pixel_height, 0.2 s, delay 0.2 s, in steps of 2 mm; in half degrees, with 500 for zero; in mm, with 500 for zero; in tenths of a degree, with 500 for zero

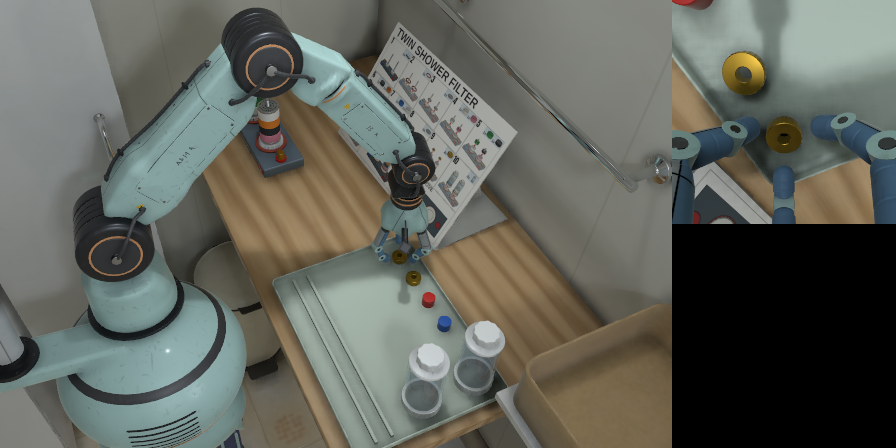R 138 1069 877, 0 100 0, -83 0 56, 45, tips 0 -30 147, 28 16 147, -26 15 147. Base. Camera 1950, 1 75 66, 100 -1 0

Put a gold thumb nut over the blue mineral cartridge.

R399253435500500500497t500501500i498499500m501499500 B500500500
